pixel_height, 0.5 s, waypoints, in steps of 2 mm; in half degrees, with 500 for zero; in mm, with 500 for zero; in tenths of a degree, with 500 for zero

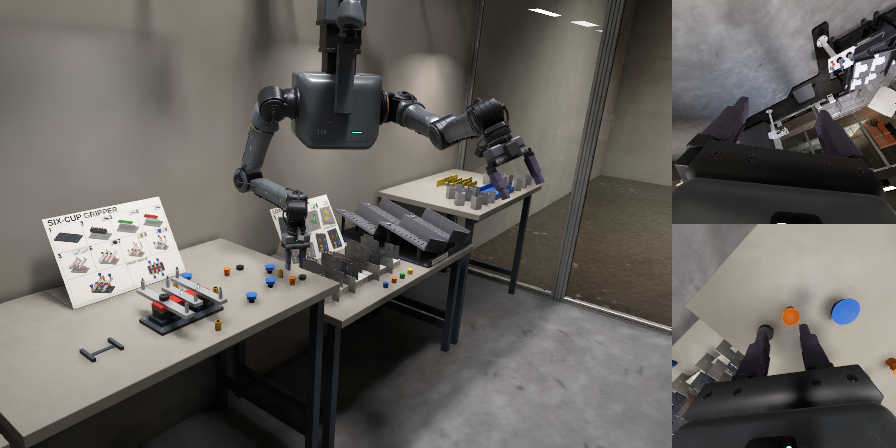R -113 740 1761, -1 100 -1, -91 -1 -42, 43. L 492 301 1302, 45 83 -33, 88 -36 29, 94. Base. Camera 1658, 2 31 95, 100 -5 0

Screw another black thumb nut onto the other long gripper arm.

R302267449500507500500 L521186679500500500500 B500500500
